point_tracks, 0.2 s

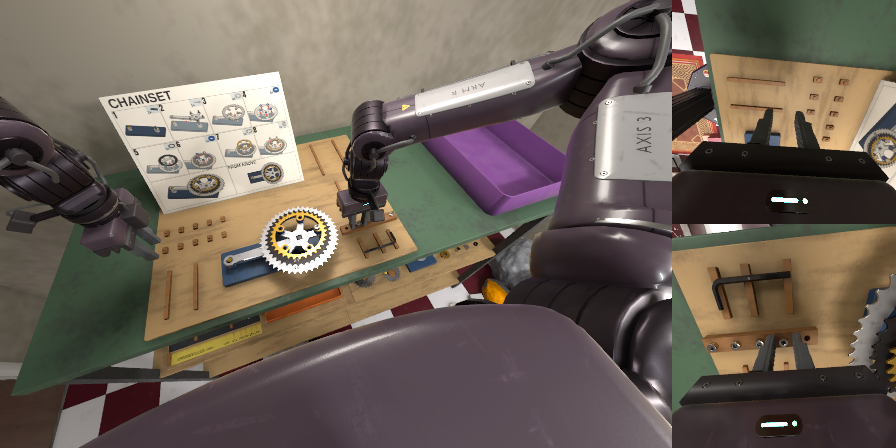R 60 -4 611, 0 56 83, -94 27 -19, 24. L -388 49 471, 0 57 82, -33 -78 54, 30. Base. Camera 1388, 0 -56 -83
0: (361.6, 191.6, 0.512)
1: (364.6, 219.3, 0.615)
2: (349.6, 223.6, 0.607)
10: (101.7, 211.7, 0.373)
11: (151.9, 236.8, 0.485)
12: (149.2, 256.7, 0.458)
base: (0.000, 0.000, 0.000)

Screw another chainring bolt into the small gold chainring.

0: (361.7, 191.6, 0.512)
1: (361.9, 220.1, 0.613)
2: (352.4, 222.9, 0.608)
10: (101.6, 211.8, 0.372)
11: (151.8, 236.9, 0.485)
12: (149.2, 256.7, 0.458)
